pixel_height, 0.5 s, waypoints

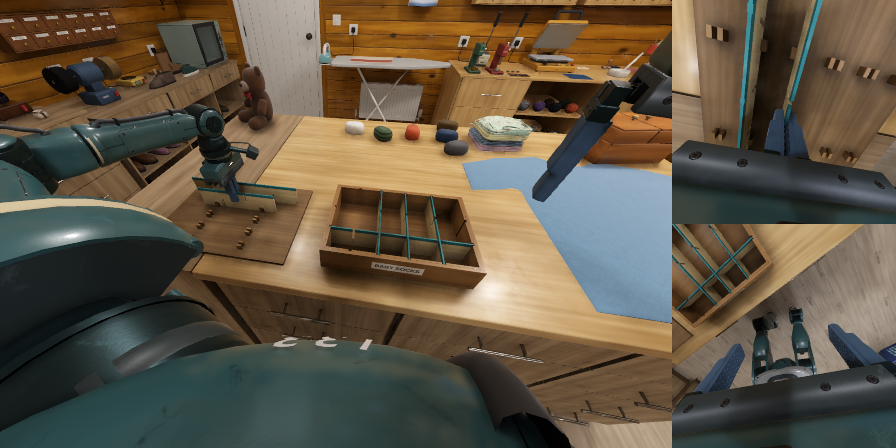R 250 127 142, 0 100 0, 85 0 -52, 110. L -287 404 501, 0 100 -1, -17 -1 -98, 3. Base. Head 32 46. Camera 457, 0 72 70, 100 0 0

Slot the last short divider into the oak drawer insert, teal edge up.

R630207330 L230171137500494501497 B500500500
